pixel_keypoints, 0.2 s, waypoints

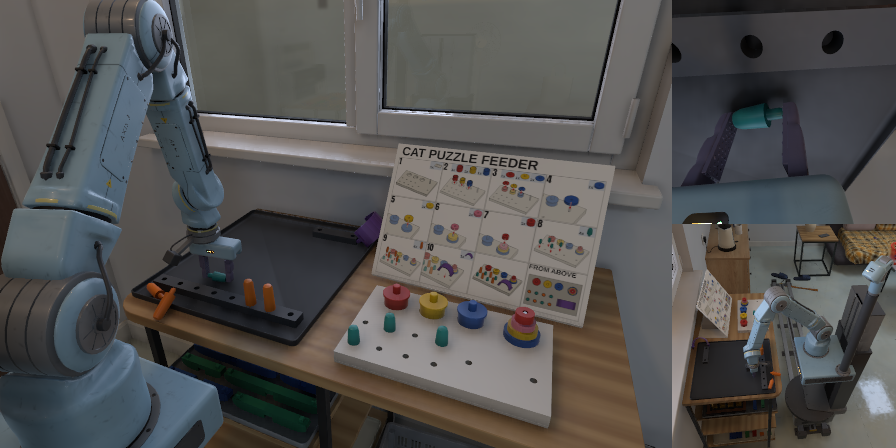R -285 108 962, -3 89 45, -97 -14 21, 46. Base. Camera 532, -3 -90 -44

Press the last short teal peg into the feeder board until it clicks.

R366499500389575499356566502 B500500500
